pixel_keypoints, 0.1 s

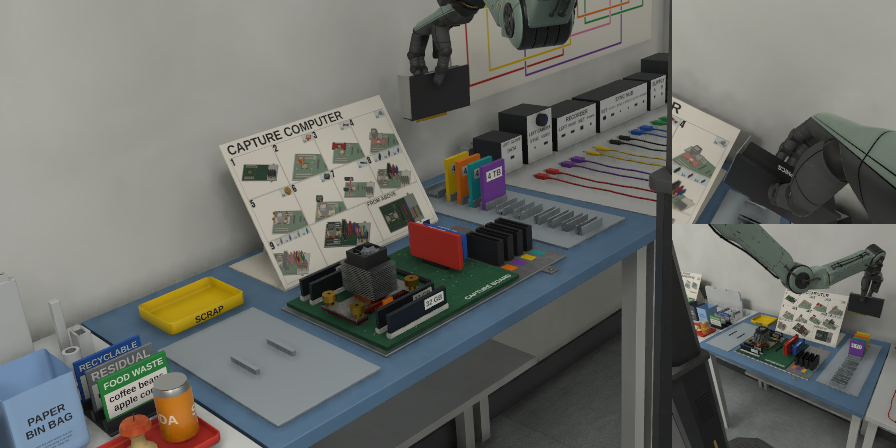R 205 -324 1895, -3 94 33, -57 -29 77, 30, tips 19 31 148, 31 81 150, 8 81 150, -13 52 68. Base. Camera 1493, -11 -93 -36

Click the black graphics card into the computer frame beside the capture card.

R597199482598287486589283481t502524492i498487496m499488496r500500500 B500500500
